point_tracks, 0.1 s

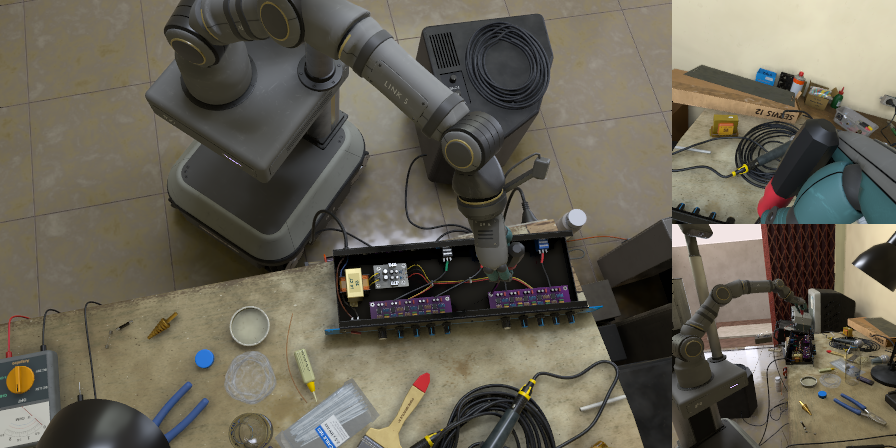R 252 59 917, 45 34 83, -17 94 -30, 5, tips 9 27 105, 16 52 105, 6 37 63. Camera 1806, 0 -30 -95
0: (485.9, 236.5, 0.818)
1: (506.7, 254.6, 0.921)
2: (505.2, 271.1, 0.913)
3: (0.009, 0.027, 0.105)
4: (0.016, 0.052, 0.105)
5: (0.006, 0.037, 0.063)

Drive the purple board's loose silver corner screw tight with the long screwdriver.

0: (485.9, 236.4, 0.818)
1: (506.6, 256.1, 0.920)
2: (505.4, 269.3, 0.914)
3: (0.015, 0.031, 0.104)
4: (0.013, 0.050, 0.105)
